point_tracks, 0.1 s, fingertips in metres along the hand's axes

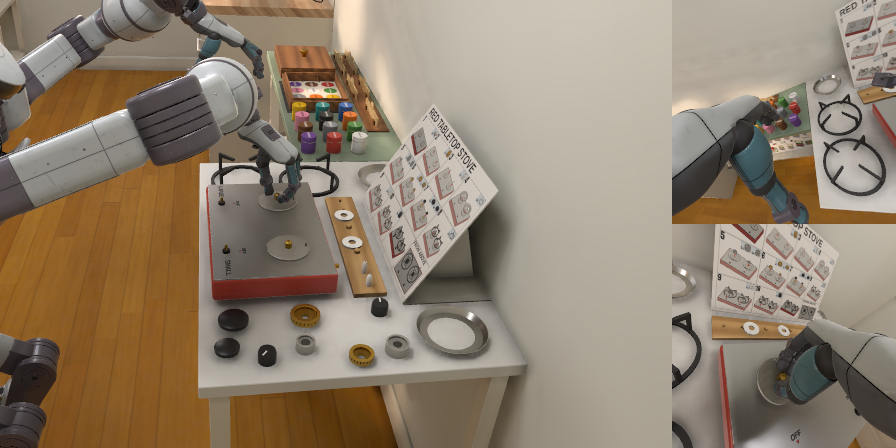R -135 -76 1506, -8 85 53, 87 32 -38, 19, tips 21 38 153, 34 77 154, 9 78 154. L -274 -366 1658, -7 84 54, -86 22 -46, 119, tips 22 29 142, 30 -145 144, 6 -145 145. Base. Camera 843, 8 -84 -53
0: (277.6, 141.9, 1.443)
1: (268.8, 187.1, 1.513)
2: (283.1, 192.2, 1.498)
3 thumb: (0.021, 0.038, 0.153)
4 index: (0.034, 0.077, 0.154)
5 middle: (0.009, 0.078, 0.154)
10: (225.3, 30.3, 1.593)
11: (200.0, 81.2, 1.626)
12: (251.7, 74.5, 1.689)
13 thumb: (0.022, 0.029, 0.142)
14 index: (0.030, -0.145, 0.144)
15 middle: (0.006, -0.145, 0.145)
base: (0.000, 0.000, 0.000)

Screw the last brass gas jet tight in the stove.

0: (277.7, 142.4, 1.440)
1: (267.3, 189.2, 1.504)
2: (284.5, 190.4, 1.506)
3 thumb: (0.022, 0.038, 0.153)
10: (225.5, 30.4, 1.593)
11: (200.2, 81.3, 1.626)
12: (251.8, 74.6, 1.689)
13 thumb: (0.022, 0.030, 0.142)
15 middle: (0.006, -0.146, 0.145)
